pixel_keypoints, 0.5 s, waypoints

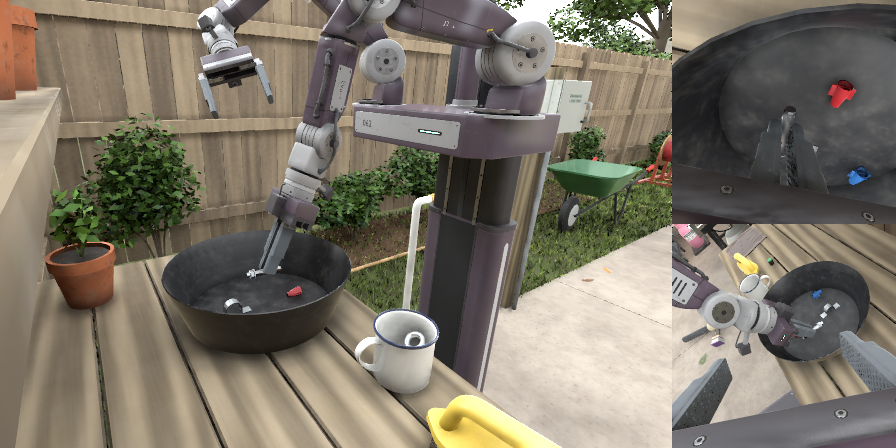R -202 -259 811, 35 84 -41, -94 32 -14, 110. L -130 81 730, -38 92 10, 56 31 -77, 8. Camera 386, 3 -94 -34

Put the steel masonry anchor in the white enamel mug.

R393264500435307500376332500 L475419353459521401453512391
